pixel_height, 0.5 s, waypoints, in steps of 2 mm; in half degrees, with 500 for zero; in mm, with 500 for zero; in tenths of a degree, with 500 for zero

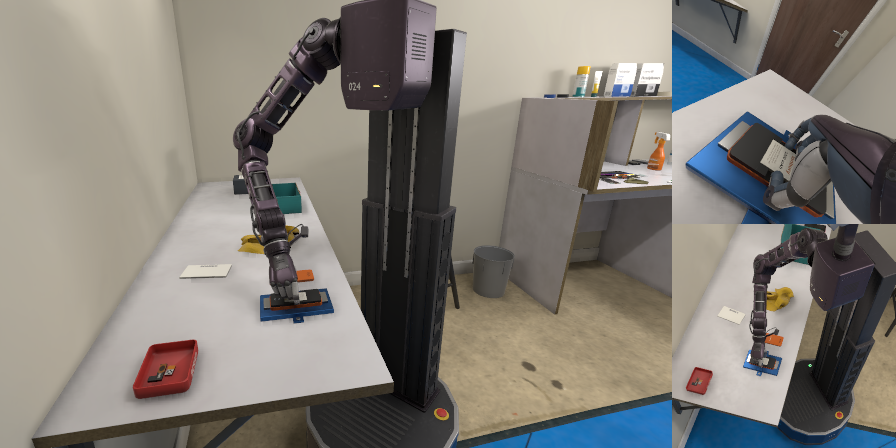R -99 479 778, 21 98 2, 19 -2 -98, 20, tips 15 16 90, 15 61 89, 6 37 53, -9 35 47, -18 35 43. Base. Camera 1257, 0 34 94, 100 1 0

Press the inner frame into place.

R296298390502501500485t500502500i500498500m500500500r500500500l500499501 B500500500
